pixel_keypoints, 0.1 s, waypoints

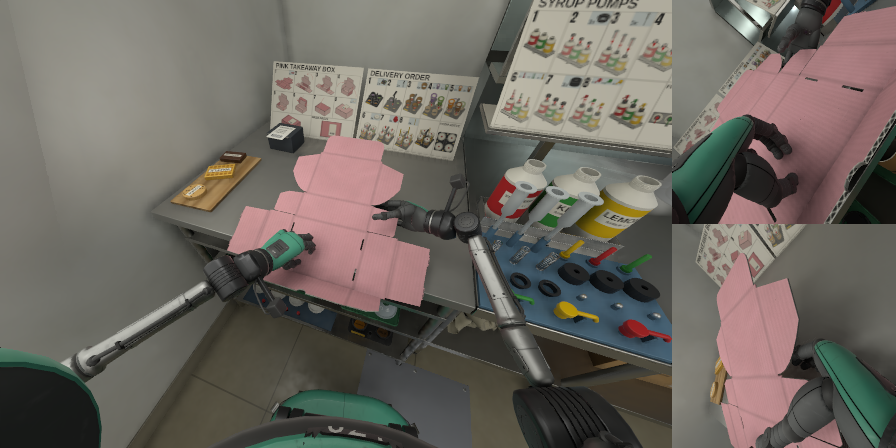R 108 -37 609, -99 1 12, 11 -33 94, 96, tips 15 -12 123, 21 106 124, 4 106 125, -13 107 122, -28 104 102. L -90 86 593, 14 30 94, -64 75 -14, 26, tips 16 -30 123, 23 -70 124, 6 -71 125, -9 -40 64, -21 -40 58. Base. Head 7 42. Camera 508, -1 -68 -73

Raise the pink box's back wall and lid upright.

R584477501540488501537470501t500500500i500500500m500500499r500500500l500500500 L455521538459558512473537526t500506501i500498500m500500500l501500498 B500500500 E502499
